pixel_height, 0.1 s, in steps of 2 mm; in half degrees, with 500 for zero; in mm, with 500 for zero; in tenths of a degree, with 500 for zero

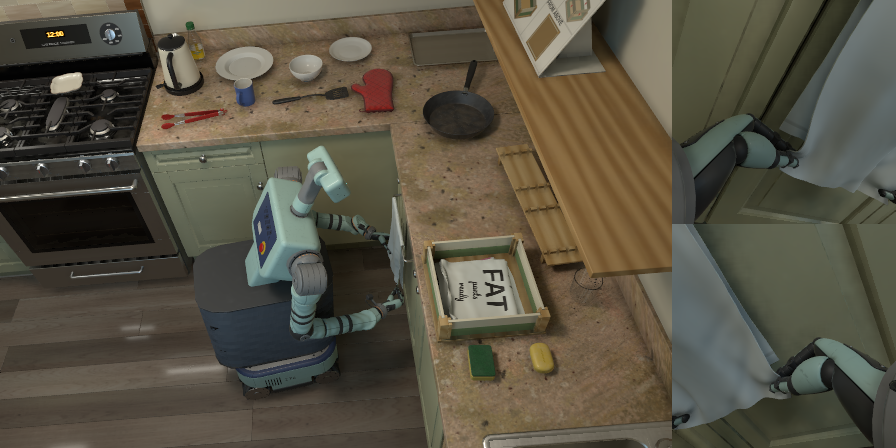R 119 1976 1325, 19 22 96, 98 0 -20, 0, tips 13 34 106, 18 41 105, 4 39 106. L 107 1976 1532, 29 23 -93, -95 1 -30, 0, tips 13 -35 106, 18 -45 106, 4 -38 106. Base. Camera 2421, -5 76 65, 100 7 0

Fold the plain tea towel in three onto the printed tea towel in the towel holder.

R393289225499501499500t503529487i498482491m500491494 L387250225501500501500t502470486i497520491m500508495 B500500500
